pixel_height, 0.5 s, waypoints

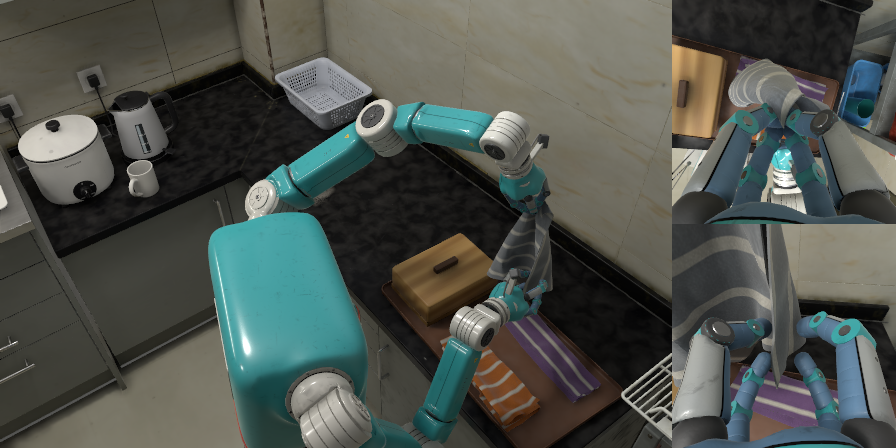R 356 1040 868, 72 21 66, 36 70 -62, 31, tips 0 -22 123, 23 0 123, 0 22 123, -23 0 123. L 338 849 913, 39 91 11, 92 -39 0, 0, tips 0 6 123, 5 0 121, 0 -6 125, -4 0 126. Base. Camera 1259, -5 69 72, 100 7 0

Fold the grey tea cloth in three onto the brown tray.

R531285221500500500488t500507500i494500500m500494500r508500500 L531206409501499500500t500466468i459500453m500543445r547500442 B500500500
